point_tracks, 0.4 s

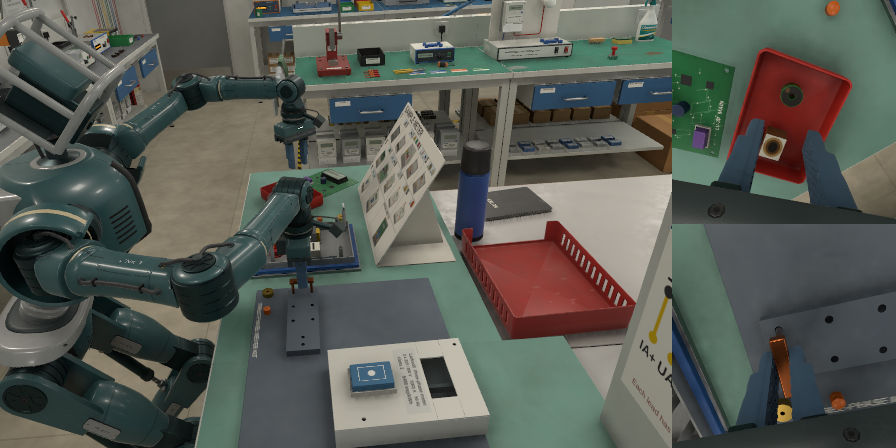R -71 120 1094, 5 86 51, 7 51 -86, 11. L -108 -175 1446, 5 87 50, -72 37 -59, 34. Base. Camera 710, -5 -86 -51
0: (296.6, 231.2, 1.033)
1: (301.5, 274.6, 1.108)
2: (301.7, 283.3, 1.081)
10: (293.3, 120.0, 1.386)
11: (289.6, 163.9, 1.430)
12: (304.1, 158.2, 1.462)
base: (0.000, 0.000, 0.000)

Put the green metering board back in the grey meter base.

0: (290.7, 199.7, 1.016)
1: (296.1, 247.3, 1.086)
2: (296.1, 252.6, 1.069)
10: (304.0, 124.0, 1.446)
11: (305.3, 166.9, 1.484)
12: (309.5, 159.5, 1.529)
